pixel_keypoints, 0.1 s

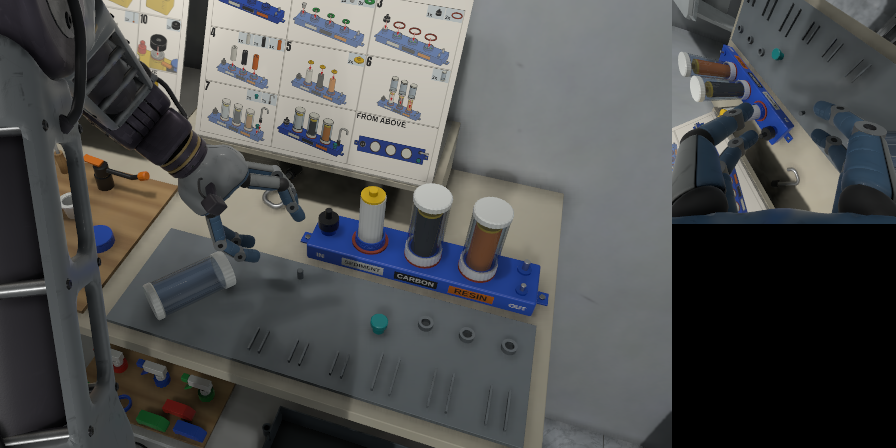R -91 4 820, 60 55 58, -74 65 14, 66, tips 19 -41 146, 18 41 146, -18 41 146, -18 -41 146. Camera 748, 2 -70 -72

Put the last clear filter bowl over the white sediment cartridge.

R350448495436473512399553490t500500500i500500500m500500500r500500500
